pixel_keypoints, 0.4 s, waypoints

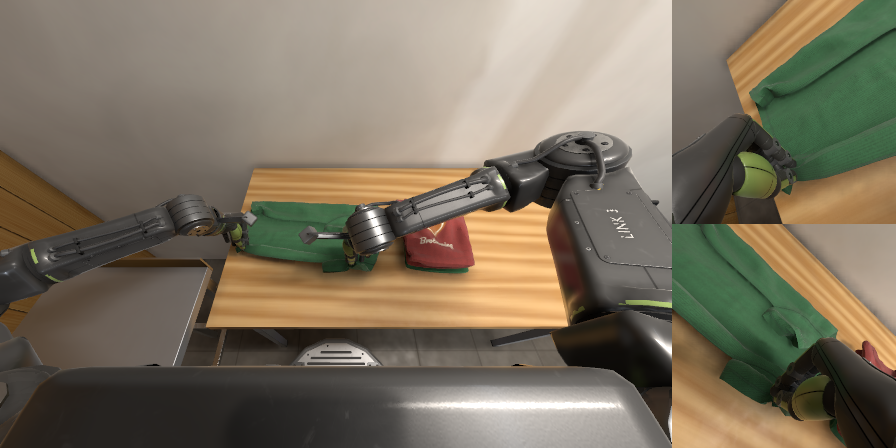R 37 88 562, 0 75 66, -2 -66 75, 0, tips 14 44 124, 22 48 125, 3 53 126, -13 47 122, -27 49 109. L -264 55 639, 0 73 68, 1 68 -73, 0, tips 15 -40 125, 21 -53 126, 4 -49 125, -12 -47 122, -28 -49 110. Base. Head 0 55. Camera 600, 0 -57 -82

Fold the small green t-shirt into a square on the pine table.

R516496500514554499513545499t505529485i497486492m502490495r500500500l500501500 L394479501406531500408524500t504467484i499521491m501506497r500500500l501499500 B500500500
